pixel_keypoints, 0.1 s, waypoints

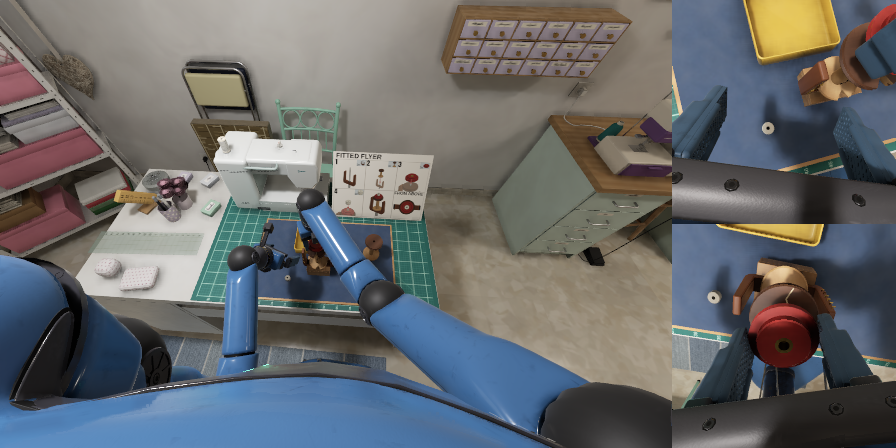R -69 66 865, 0 56 83, 95 -25 17, 57. L -180 102 859, 25 5 97, 90 36 -25, 94. Base. Camera 977, 0 -56 -83

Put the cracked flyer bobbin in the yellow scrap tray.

R486494458477529463497521462 L435542496467549496439530496 B500500500
